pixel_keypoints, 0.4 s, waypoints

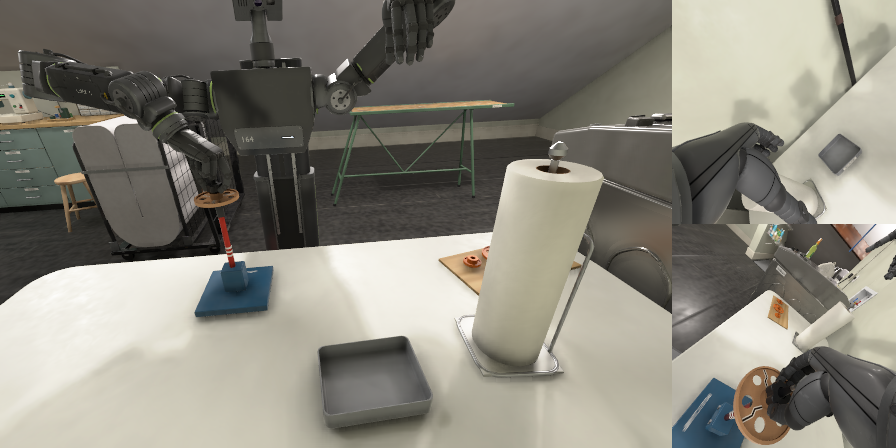R -254 -78 638, 1 90 44, 100 2 -7, 22, tips 13 24 104, 20 59 105, 5 58 105, -9 34 48, -18 34 43. L 96 -265 491, 4 89 45, -5 -45 89, 81, tips 13 10 103, 18 -89 104, 3 -90 105, -11 -90 102, -24 -88 86. Base. Camera 487, -4 -89 -45

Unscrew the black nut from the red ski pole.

R364351500371444486383438520t501511497i499489497m500492498r500501499l500501500 L563123501552252501566249501 B500500500
